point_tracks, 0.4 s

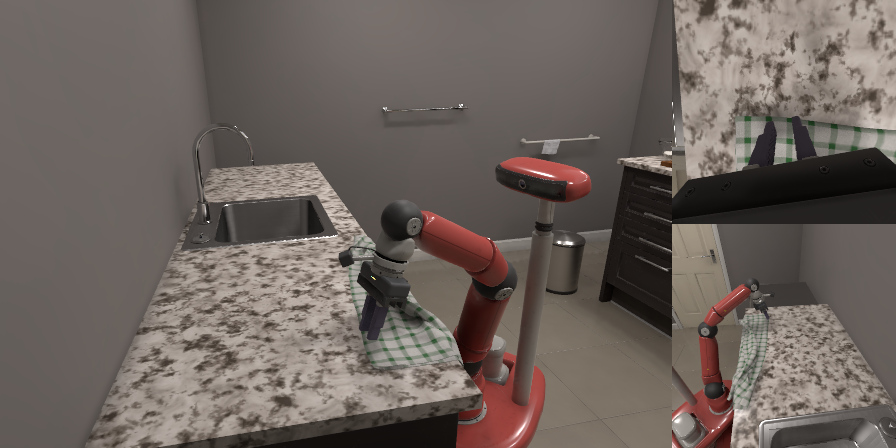R 65 205 833, -25 95 21, -40 -30 87, 23. Camera 1415, -3 -94 -33
0: (385.2, 271.3, 0.808)
1: (373.5, 333.9, 0.814)
2: (363.1, 322.6, 0.851)

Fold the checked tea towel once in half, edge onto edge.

0: (374.4, 236.5, 0.911)
1: (362.3, 291.6, 0.920)
2: (355.4, 283.8, 0.955)
